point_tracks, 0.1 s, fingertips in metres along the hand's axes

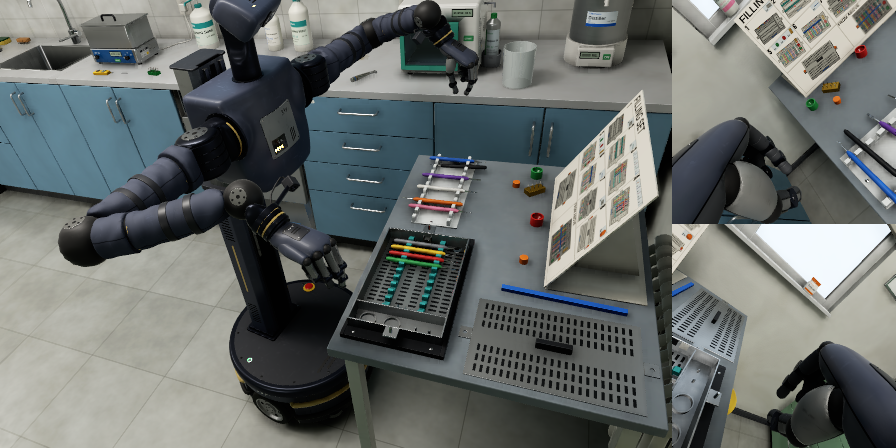R -2 104 922, 42 84 36, 72 -6 -69, 5, tips 15 32 124, 15 62 125, 6 43 74, -10 40 66, -22 39 59. L 351 -375 1424, 13 78 61, -85 -24 48, 6, tips 15 -32 125, 16 -62 126, 6 -43 74, -10 -40 66, -21 -39 60. Base. Camera 1707, -13 -78 -61
0: (304.7, 225.3, 0.879)
1: (328.7, 280.5, 0.931)
2: (338.6, 280.8, 0.913)
3 thumb: (0.015, 0.032, 0.124)
4 index: (0.015, 0.062, 0.125)
5 middle: (0.006, 0.043, 0.074)
6 ring: (-0.010, 0.040, 0.066)
7 little: (-0.022, 0.039, 0.059)
10: (461.3, 46.3, 1.351)
11: (455.7, 88.4, 1.431)
12: (464.8, 89.4, 1.418)
13 thumb: (0.015, -0.032, 0.125)
14 index: (0.016, -0.062, 0.126)
15 middle: (0.006, -0.043, 0.074)
16 ring: (-0.010, -0.040, 0.066)
17 little: (-0.021, -0.039, 0.060)
base: (0.000, 0.000, 0.000)

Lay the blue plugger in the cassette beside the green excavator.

0: (301.8, 224.0, 0.870)
1: (322.1, 278.9, 0.928)
2: (332.6, 279.9, 0.912)
3 thumb: (0.015, 0.033, 0.124)
7 little: (-0.021, 0.039, 0.059)
10: (460.1, 51.1, 1.350)
11: (454.7, 92.6, 1.431)
12: (463.3, 94.0, 1.417)
13 thumb: (0.015, -0.031, 0.125)
17 little: (-0.021, -0.039, 0.059)
